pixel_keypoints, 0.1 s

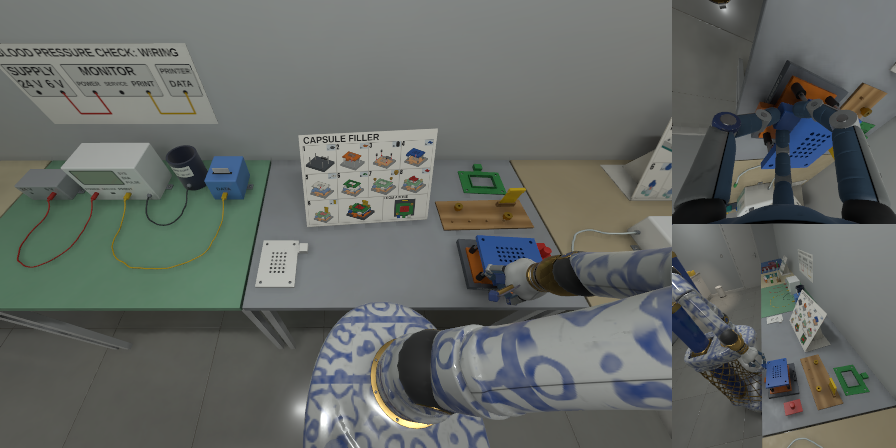R 431 149 684, 7 26 96, 9 -96 26, 21, tips 0 -13 143, 20 8 146, -19 9 146. Base. Head 0 55. Camera 751, 0 -57 -82

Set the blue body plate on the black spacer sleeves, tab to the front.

R691580508663592510662577504t500512494i459486468m542486465 B500500500
